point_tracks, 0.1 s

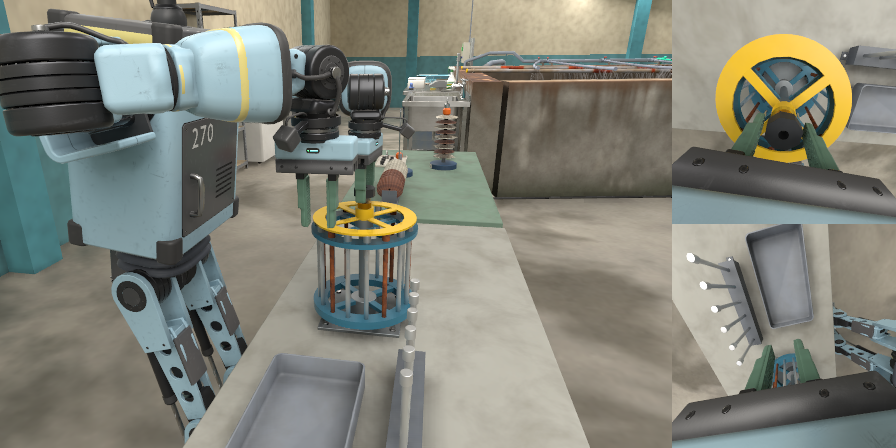R -26 -9 701, 1 94 34, -98 -5 18, 28. L 62 -66 998, 1 94 34, -33 33 -89, 53. Base. Camera 571, -1 -94 -34
0: (315.6, 136.9, 0.661)
1: (333.5, 218.0, 0.697)
2: (302.2, 216.4, 0.706)
10: (364.4, 135.5, 0.957)
11: (359.1, 196.7, 0.965)
12: (368.5, 187.6, 1.030)
base: (0.000, 0.000, 0.000)

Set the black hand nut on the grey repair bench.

0: (315.7, 136.8, 0.661)
1: (333.5, 218.0, 0.697)
2: (302.2, 216.3, 0.706)
10: (364.4, 135.6, 0.957)
11: (360.7, 195.2, 0.976)
12: (366.9, 189.0, 1.020)
